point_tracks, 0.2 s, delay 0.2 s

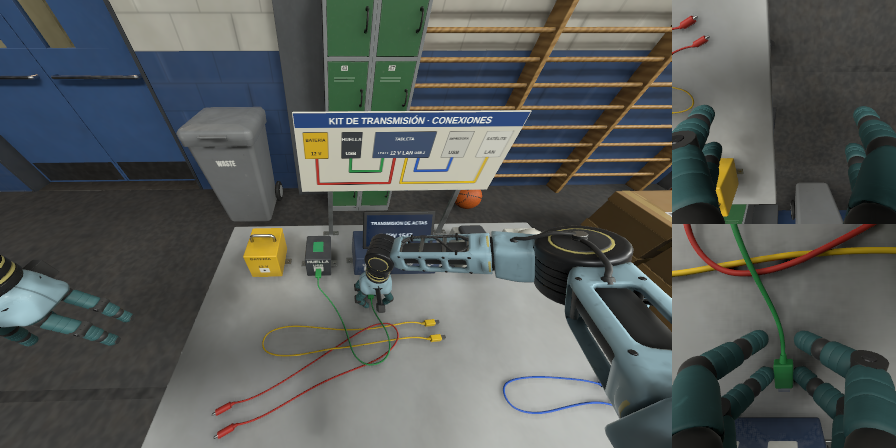R 105 222 665, 0 71 71, -100 2 -1, 20, tips 19 -20 130, 19 16 129, -19 16 131, -19 -17 131. L -431 173 374, 0 71 70, -100 0 -1, 112, tips 19 66 131, 19 -66 131, -19 -66 131, -19 66 131. Base. Camera 640, 0 -71 -70
0: (375.4, 276.0, 0.580)
1: (377.1, 297.6, 0.665)
2: (363.6, 297.9, 0.665)
3: (0.019, -0.020, 0.130)
4: (0.019, 0.016, 0.129)
5: (-0.019, 0.016, 0.131)
6: (-0.019, -0.017, 0.131)
10: (2.6, 290.5, 0.290)
11: (37.2, 326.8, 0.374)
12: (116.9, 326.2, 0.375)
13: (0.019, 0.066, 0.131)
14: (0.019, -0.066, 0.131)
15: (-0.019, -0.066, 0.131)
16: (-0.019, 0.066, 0.131)
base: (0.000, 0.000, 0.000)

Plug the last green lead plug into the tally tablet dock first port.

0: (375.8, 274.4, 0.575)
1: (380.0, 296.3, 0.660)
2: (361.4, 296.8, 0.659)
3: (0.019, -0.025, 0.131)
4: (0.019, 0.025, 0.131)
5: (-0.019, 0.022, 0.131)
6: (-0.019, -0.022, 0.131)
10: (2.8, 290.4, 0.290)
11: (37.3, 326.7, 0.374)
12: (117.0, 326.1, 0.375)
